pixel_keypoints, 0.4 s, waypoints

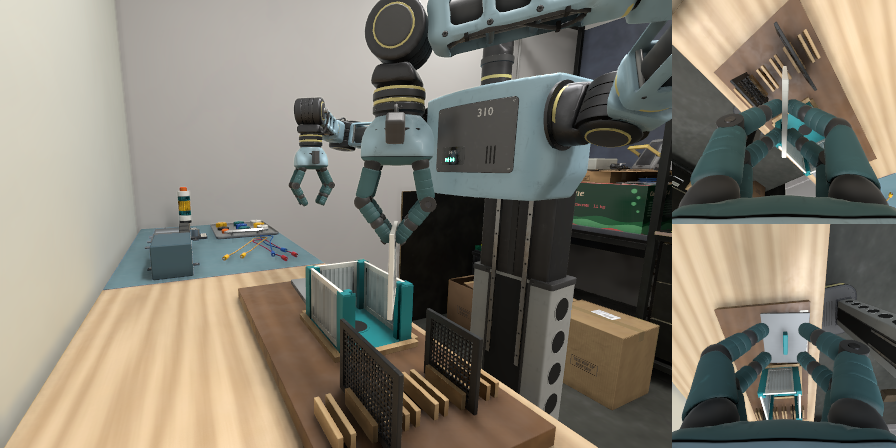R -63 -63 891, 0 99 16, 94 -6 33, 30, tips 19 -23 131, 19 23 131, -19 23 131, -19 -23 131. L 72 7 419, 0 99 16, -98 -4 21, 0, tips 19 9 130, 19 -7 131, -19 -8 130, -19 9 130. Base. Camera 1174, 0 -99 -17

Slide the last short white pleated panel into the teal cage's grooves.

R474392500468463502483462499t500500500i500500500m500500500r500499500 L551358617542491627558494602t500486494i500521489m500520489r500480490 B500500500
